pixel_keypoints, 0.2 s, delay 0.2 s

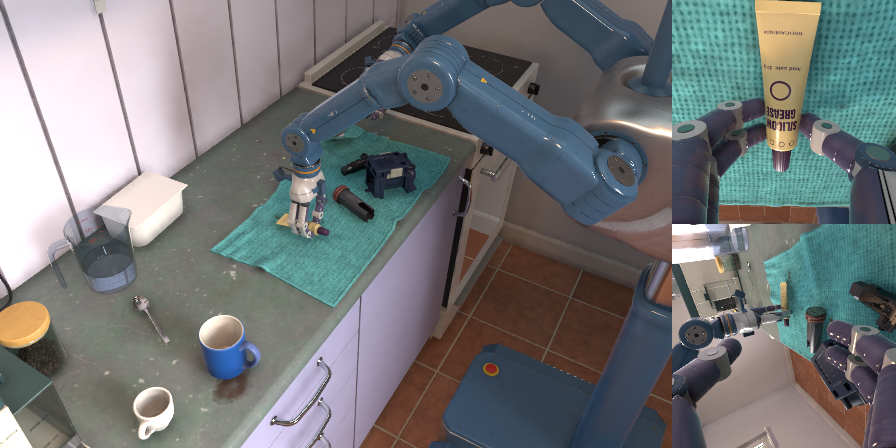R 73 -293 1492, -54 81 -24, 34 47 81, 70, tips 0 -44 145, 12 42 147, -12 43 147. L -56 3 1370, 3 77 64, 53 -55 64, 23, tips 0 20 145, 12 -22 146, -12 -20 146. Camera 1835, 1 -76 -65

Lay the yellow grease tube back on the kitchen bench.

R554263500523299498534336502t500500500i500500500m500500500 L471436502477497498471507505t500489496i500509497m500509497
